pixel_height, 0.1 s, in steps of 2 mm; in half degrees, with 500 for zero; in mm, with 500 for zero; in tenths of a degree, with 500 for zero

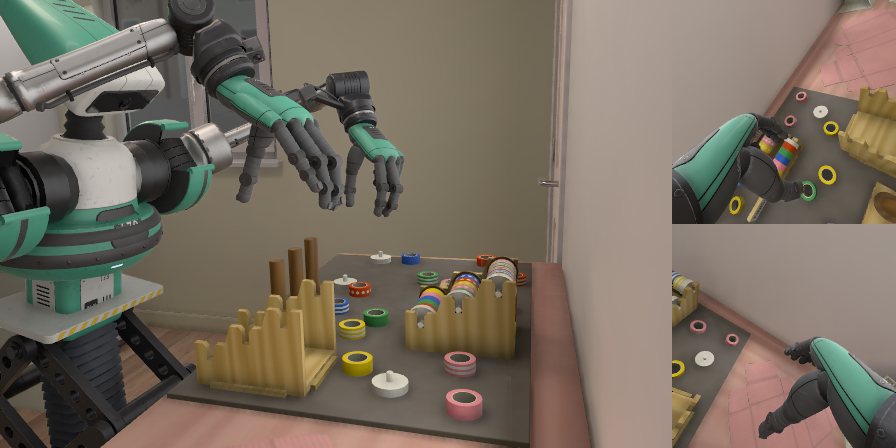R -59 100 662, 0 100 0, 91 0 -41, 96, tips 15 -12 123, 21 106 124, 4 106 125, -13 107 122, -28 104 102. L 44 169 980, -16 99 -4, -62 -7 78, 65, tips 15 -8 124, 23 -87 126, 6 -89 125, -10 -40 66, -21 -39 60. Base. Camera 1260, -1 20 98, 100 4 0

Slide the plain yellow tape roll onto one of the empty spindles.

R286195579500500500500 L363223531496518505495t500499500i500501500m500502500r500500500l500500500 B500500500
